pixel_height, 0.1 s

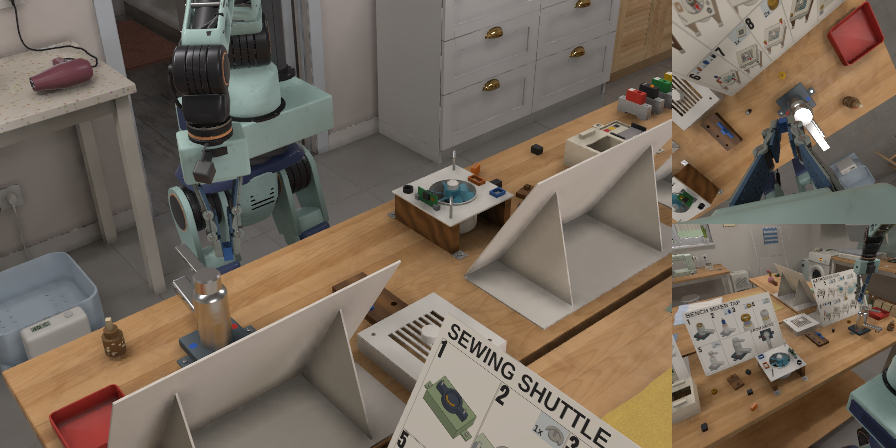R -204 705 1065, 0 100 0, -97 0 -25, 13. Base. Camera 921, -3 54 84, 100 5 0

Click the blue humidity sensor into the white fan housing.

R255230212501512500487
